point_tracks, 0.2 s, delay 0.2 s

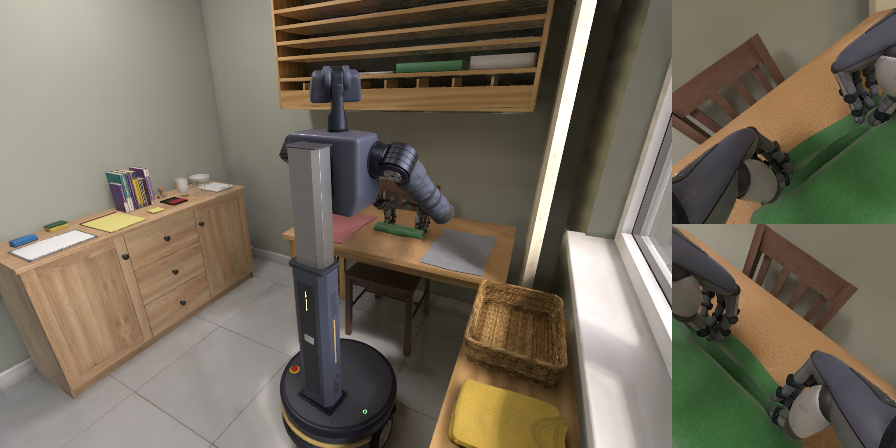R 429 24 1796, -10 88 46, 32 -41 85, 2, tips 16 29 124, 22 45 124, 4 47 125, -12 47 120, -28 49 109. L 304 -3 1867, 17 93 32, -65 35 -67, 0, tips 15 -49 121, 21 -56 125, 4 -63 124, -13 -62 121, -28 -59 109. Base. Camera 788, -3 -92 -39
0: (421.0, 207.0, 1.741)
1: (415.8, 228.3, 1.787)
2: (416.3, 226.6, 1.806)
3: (0.016, 0.029, 0.124)
4: (0.022, 0.045, 0.124)
5: (0.004, 0.047, 0.125)
6: (-0.012, 0.047, 0.120)
7: (-0.028, 0.049, 0.109)
10: (387.6, 201.8, 1.828)
11: (389.3, 223.1, 1.860)
12: (391.3, 221.9, 1.874)
13: (0.015, -0.049, 0.121)
14: (0.021, -0.056, 0.125)
15: (0.004, -0.063, 0.124)
16: (-0.013, -0.062, 0.121)
17: (-0.028, -0.059, 0.109)
base: (0.000, 0.000, 0.000)

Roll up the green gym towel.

0: (421.2, 204.8, 1.735)
1: (416.2, 226.1, 1.784)
2: (416.6, 224.4, 1.800)
3: (0.017, 0.047, 0.119)
4: (0.020, 0.038, 0.120)
5: (0.005, 0.042, 0.123)
10: (387.6, 199.7, 1.823)
11: (389.4, 221.1, 1.856)
12: (391.4, 219.8, 1.869)
13: (0.017, -0.054, 0.118)
14: (0.021, -0.050, 0.122)
15: (0.004, -0.060, 0.124)
17: (-0.027, -0.058, 0.109)
